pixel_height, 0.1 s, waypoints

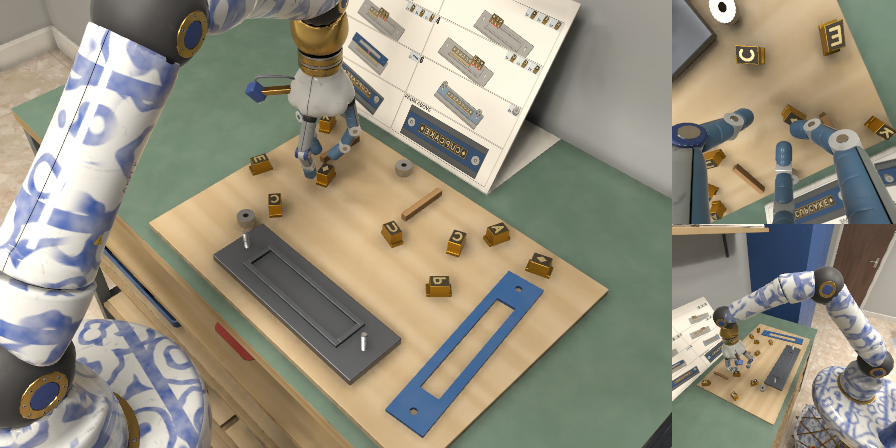R -37 696 818, -2 100 -1, 39 2 92, 34, tips 0 -43 147, 14 8 147, -14 8 147. Base. Camera 778, -2 72 69, 100 2 0

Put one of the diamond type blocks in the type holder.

R324152056502506499499t500500500i499500500m500500500 B501500500
